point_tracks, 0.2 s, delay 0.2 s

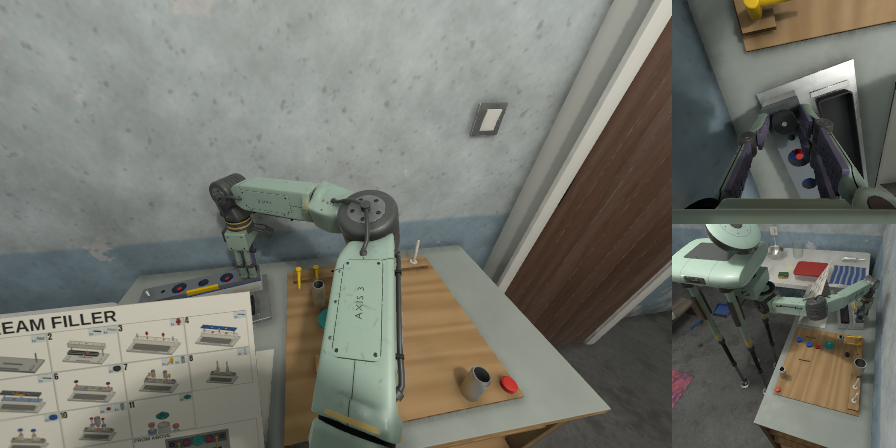R -252 126 690, 0 84 55, -2 55 -84, 37. Base. Head -9 34. Camera 1362, 0 -83 -55
0: (241.2, 232.5, 0.624)
1: (253.1, 258.8, 0.714)
2: (246.8, 272.3, 0.666)
base: (0.000, 0.000, 0.000)
head: (-0.150, 0.588)

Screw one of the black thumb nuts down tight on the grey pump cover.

0: (240.9, 232.4, 0.624)
1: (244.8, 261.0, 0.706)
2: (255.5, 269.8, 0.674)
